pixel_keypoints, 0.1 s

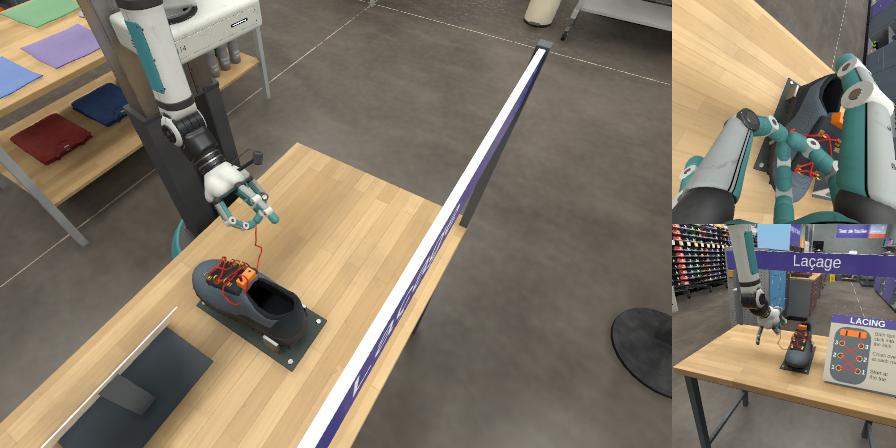R -179 1 838, 53 81 24, -77 59 -25, 2, tips 0 -6 134, 89 -29 145, 6 7 135, -6 8 135, -110 -36 130. Base. Camera 849, 0 -61 -80

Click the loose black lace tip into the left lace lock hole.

R385434492420500466414506468t500511490i500500500m496494495r503494497l499499499 B500500500
